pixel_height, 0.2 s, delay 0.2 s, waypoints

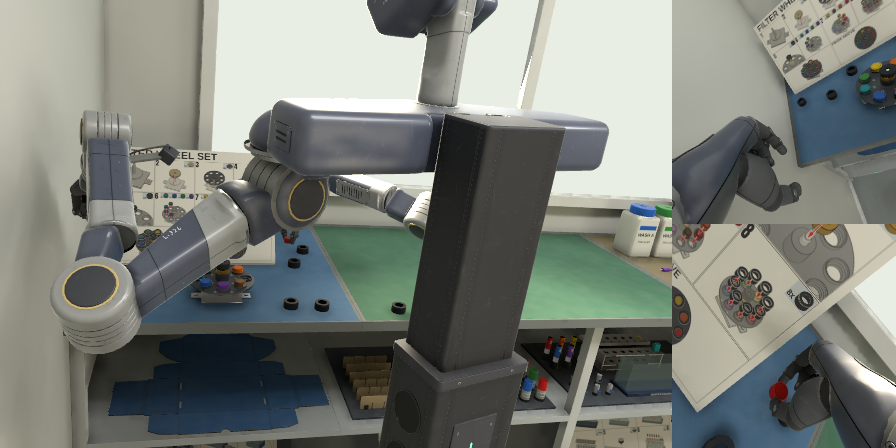R -67 563 1521, 0 100 0, -59 0 81, 10, tips 15 29 124, 16 63 125, 6 44 70, -10 40 62, -21 39 56. L -368 397 982, 0 100 -1, 47 0 -88, 26, tips 15 -18 125, 15 -75 125, 7 -43 74, -10 -40 66, -22 -39 60. Base. Camera 613, 4 32 95, 99 -11 0

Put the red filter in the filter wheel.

R294241071500499500490t501512497i502489497m500500495r500500496l500500497 L106234216t500500500i500501500m500500500r500500499l500500499 B500500500
